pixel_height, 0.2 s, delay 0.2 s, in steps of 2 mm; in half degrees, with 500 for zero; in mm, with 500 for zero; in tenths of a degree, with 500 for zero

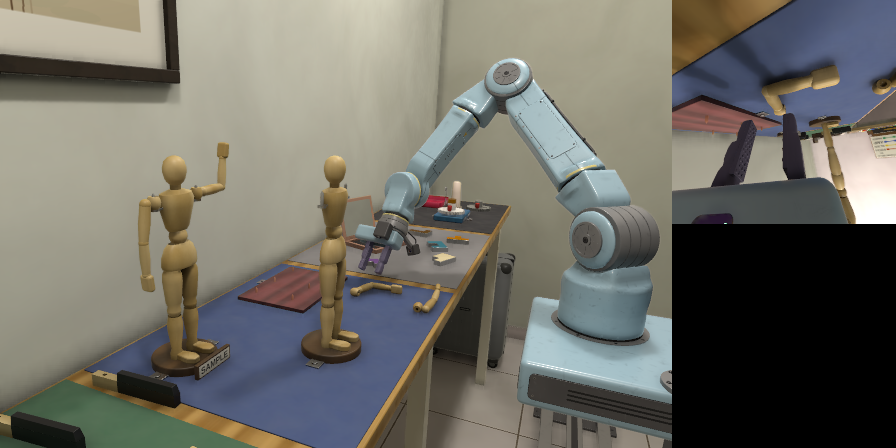R 98 349 1030, -35 82 -45, 79 0 -62, 32. Base. Camera 1223, 0 24 97, 100 -2 0

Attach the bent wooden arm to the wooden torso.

R373274430500500500500 B500500500
